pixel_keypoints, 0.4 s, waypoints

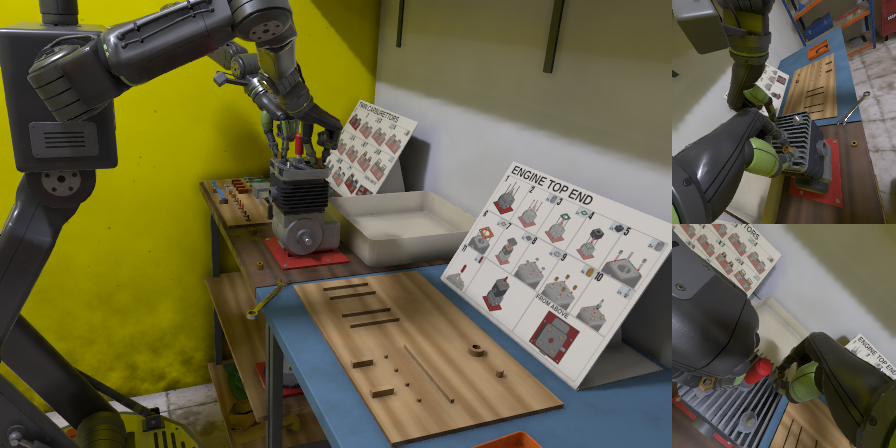R -36 -148 1295, -1 90 43, 84 -22 50, 2, tips 15 34 124, 17 57 125, 7 45 63, -10 43 56, -22 42 51. L -130 -168 1334, 5 98 21, -76 -10 64, 1, tips 15 -37 124, 16 -60 126, 7 -45 63, -10 -43 56, -22 -42 51. Base. Camera 559, 4 -94 -35

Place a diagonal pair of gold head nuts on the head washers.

R482322502480402504486400499t502510497i501491497m500500501r500500500l500500501 L442312503442390500445391502t501492497i502513496m500500501r500500500l501500501 B500500500
